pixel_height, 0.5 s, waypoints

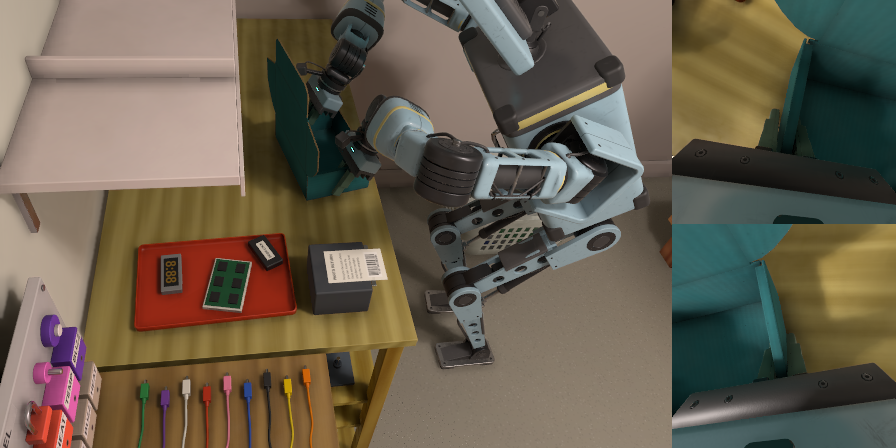R -3 912 1146, -46 87 -17, -36 -1 93, 9. L 80 913 930, -45 87 -20, -38 2 93, 15. Base. Camera 936, 7 74 66, 100 -9 0

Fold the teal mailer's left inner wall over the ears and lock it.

R302127014499500502495 L332196000494496499499 B500500500
